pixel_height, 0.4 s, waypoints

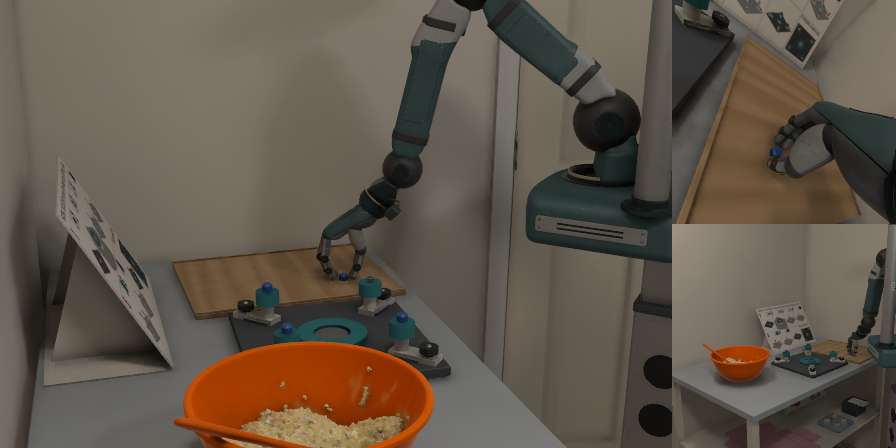R 12 580 1630, 1 100 0, -98 1 18, 21, tips 15 29 124, 24 65 126, 7 65 126. Base. Camera 606, 0 28 96, 100 0 0

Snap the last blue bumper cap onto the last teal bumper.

R342271025500500500479t499503500i500493499m500490500 B500500500
